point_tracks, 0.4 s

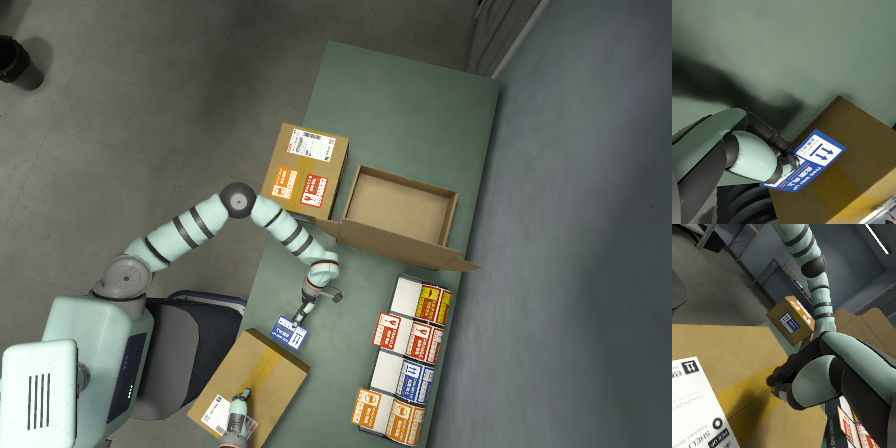R -234 442 1040, 5 -6 100, 15 -99 -7, 0, tips 10 37 102, 19 40 105, 3 43 106. L -117 286 1152, -54 81 -21, 2 -23 -97, 0, tips 14 -37 103, 19 -44 106, 2 -46 107. Base. Camera 1270, -1 -20 -98
0: (229.3, 420.9, 0.920)
1: (243.3, 399.1, 1.040)
2: (244.3, 391.6, 1.039)
3: (0.010, 0.037, 0.102)
4: (0.019, 0.040, 0.105)
5: (0.003, 0.043, 0.106)
10: (317.3, 287.8, 1.177)
11: (293.6, 323.6, 1.142)
12: (294.2, 323.5, 1.162)
13: (0.014, -0.037, 0.103)
14: (0.019, -0.044, 0.106)
15: (0.002, -0.046, 0.107)
base: (0.000, 0.000, 0.000)

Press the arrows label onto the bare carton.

0: (229.3, 420.5, 0.921)
1: (243.3, 398.8, 1.042)
2: (244.3, 391.3, 1.040)
3: (0.011, 0.035, 0.102)
4: (0.019, 0.040, 0.104)
5: (0.003, 0.041, 0.105)
10: (315.5, 290.8, 1.175)
11: (291.9, 326.8, 1.140)
12: (292.3, 326.6, 1.160)
13: (0.013, -0.048, 0.098)
14: (0.017, -0.035, 0.102)
15: (0.003, -0.042, 0.106)
